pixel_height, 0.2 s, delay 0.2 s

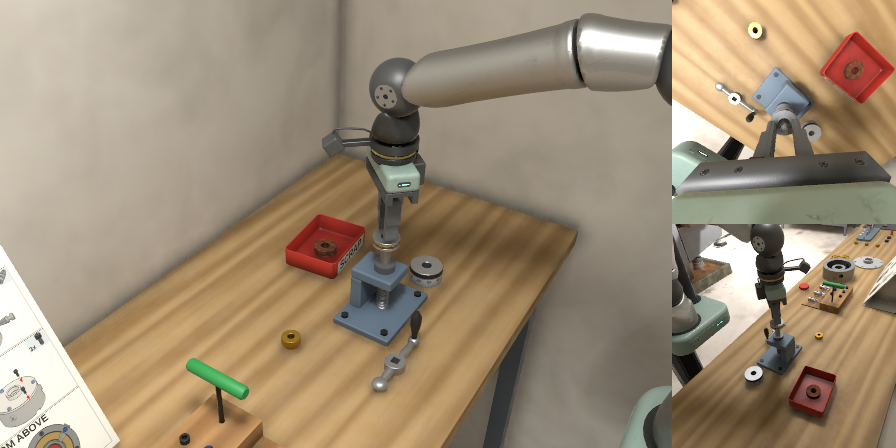R 89 580 855, 0 100 0, -22 0 98, 22. Camera 747, 1 56 83, 100 -2 0

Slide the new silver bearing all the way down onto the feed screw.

R386237145
